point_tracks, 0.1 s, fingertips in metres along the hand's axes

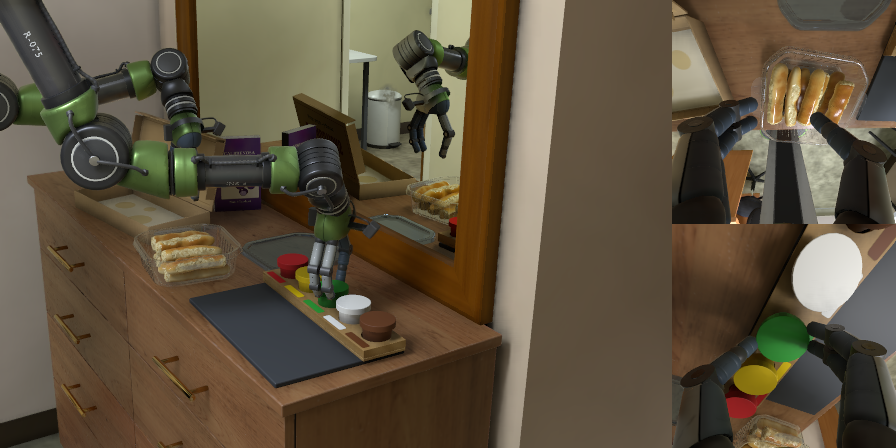R -7 104 1549, -3 95 32, -40 28 -87, 53, tips 0 -38 145, 12 33 146, -12 33 147. L -297 -72 1773, 0 95 31, 47 27 -84, 58, tips 0 38 146, 12 -37 146, -12 -37 147. Base. Camera 1588, 2 -94 -34
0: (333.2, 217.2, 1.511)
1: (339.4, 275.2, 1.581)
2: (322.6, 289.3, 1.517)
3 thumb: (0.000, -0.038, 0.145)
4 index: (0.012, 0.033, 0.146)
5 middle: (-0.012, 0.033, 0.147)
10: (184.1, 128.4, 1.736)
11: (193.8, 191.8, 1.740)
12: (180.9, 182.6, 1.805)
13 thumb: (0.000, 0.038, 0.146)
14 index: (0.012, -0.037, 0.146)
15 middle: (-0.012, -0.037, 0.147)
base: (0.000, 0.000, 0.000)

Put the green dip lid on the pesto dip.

0: (333.1, 217.2, 1.511)
1: (339.8, 274.8, 1.583)
2: (322.0, 289.8, 1.515)
3 thumb: (0.000, -0.041, 0.145)
4 index: (0.012, 0.035, 0.146)
5 middle: (-0.012, 0.036, 0.147)
10: (184.2, 128.4, 1.736)
11: (193.9, 191.8, 1.740)
12: (180.9, 182.6, 1.806)
13 thumb: (0.000, 0.039, 0.146)
15 middle: (-0.012, -0.038, 0.147)
